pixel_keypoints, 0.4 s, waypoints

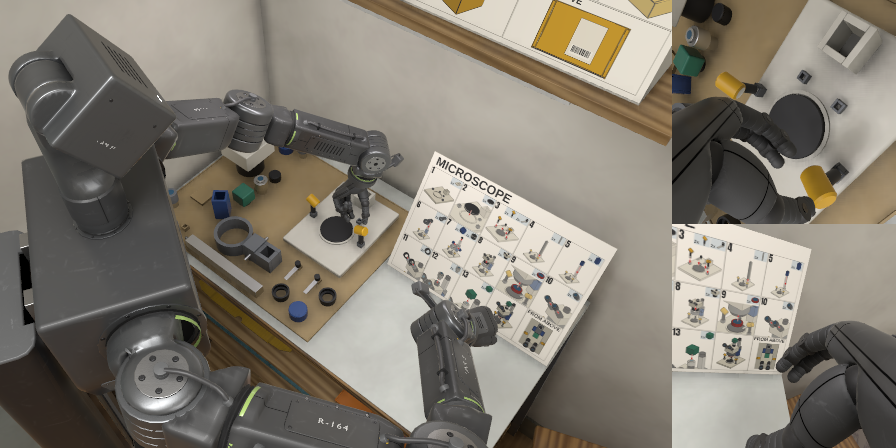R 224 182 1144, -10 36 93, 94 -26 20, 55, tips 13 6 104, 20 73 105, 5 73 106, -8 34 55, -18 32 50. L 48 -15 1506, 16 90 40, 69 19 -70, 33, tips 13 -16 105, 20 -63 105, 5 -62 105, -8 -34 55, -18 -33 50. Base. Camera 1278, 0 -62 -78

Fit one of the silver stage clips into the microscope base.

R647629500605663500646643501t500500500i500500500m500500500l500500499 L505412487510492487505482488t500494500i500503500m500504499r500500501l500500500 B500500500
